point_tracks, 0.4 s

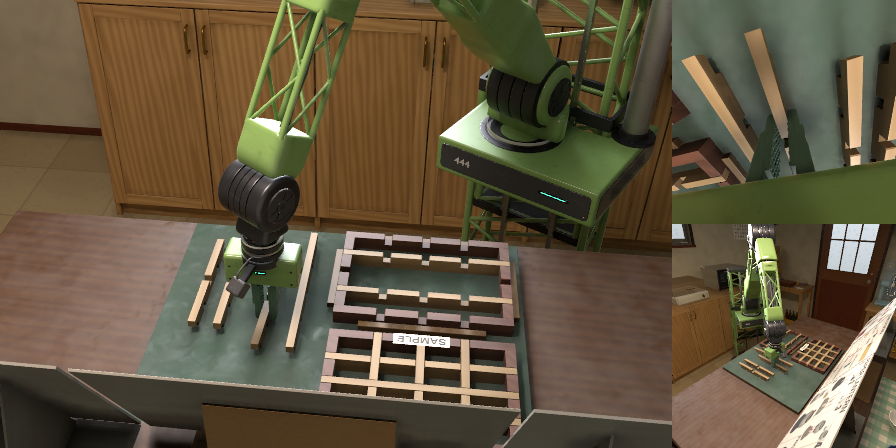R -110 148 1350, 0 79 61, -99 -9 12, 11. Camera 954, 0 -80 -60
0: (262.5, 258.2, 1.277)
1: (275.9, 316.9, 1.348)
2: (257.0, 314.8, 1.352)

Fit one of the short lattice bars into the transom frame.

0: (265.7, 235.1, 1.251)
1: (275.7, 295.8, 1.323)
2: (263.2, 294.5, 1.325)
